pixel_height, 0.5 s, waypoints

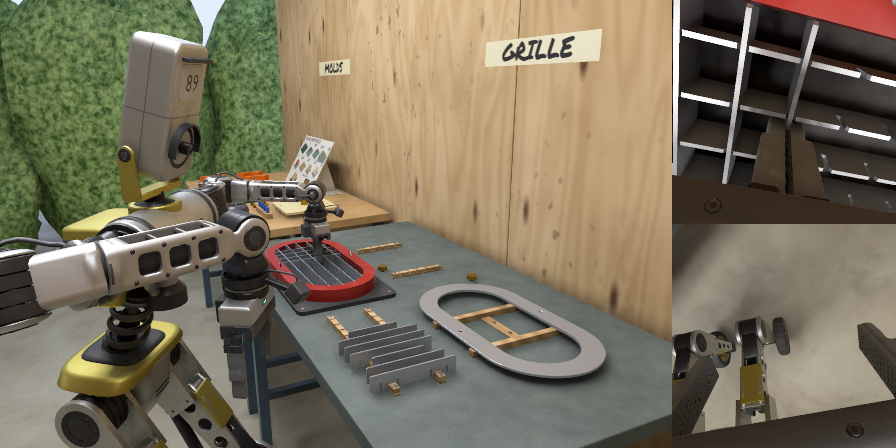R -139 413 703, 0 100 0, -18 0 -98, 110. L -74 530 1519, 0 100 0, 38 0 -93, 2. Base. Camera 569, -1 27 96, 100 4 0

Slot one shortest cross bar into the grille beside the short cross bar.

R253365157 L317255048501500501519 B500500500
